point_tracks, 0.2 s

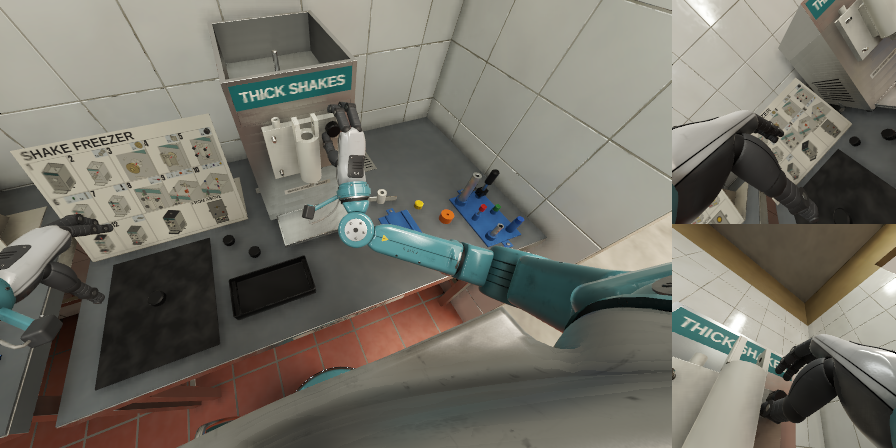R -8 -204 503, -35 -77 54, 32 -63 -70, 44, tips 17 13 125, 24 71 125, 6 72 125. L -393 62 413, -6 29 96, 18 94 -28, 96, tips 15 12 123, 21 -106 124, 4 -106 125. Base. Camera 1344, 0 -57 -82
0: (354.2, 159.5, 0.439)
1: (326.4, 135.9, 0.526)
2: (336.2, 106.8, 0.481)
3: (0.017, 0.013, 0.125)
4: (0.024, 0.071, 0.125)
5: (0.006, 0.072, 0.125)
10: (13.0, 245.8, 0.299)
11: (95.0, 296.3, 0.397)
12: (101.0, 227.3, 0.429)
13: (0.015, 0.012, 0.123)
14: (0.021, -0.106, 0.124)
15: (0.004, -0.106, 0.125)
base: (0.000, 0.000, 0.000)

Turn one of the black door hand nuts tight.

0: (357.4, 153.9, 0.431)
1: (329.4, 128.5, 0.514)
2: (338.0, 103.2, 0.476)
3: (0.020, 0.024, 0.124)
10: (13.0, 245.9, 0.299)
11: (95.0, 296.5, 0.397)
12: (101.0, 227.4, 0.429)
